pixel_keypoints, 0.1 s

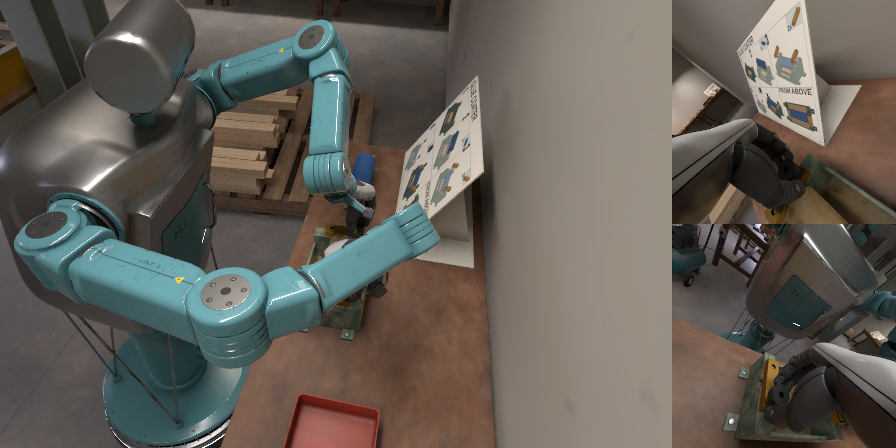R 13 119 831, -2 73 68, -80 -42 43, 29, tips 15 24 125, 25 67 126, 6 69 126. L 46 3 957, -2 73 68, -50 58 -64, 29, tips 18 -24 124, 24 -69 126, 6 -68 125. Base. Camera 767, 2 -73 -68

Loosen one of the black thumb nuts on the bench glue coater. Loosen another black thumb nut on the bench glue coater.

R508526499512612489499579508t500498500i499505500m500503500 L524432499510507504531494494t498503500i500496499m500495499 B500500500
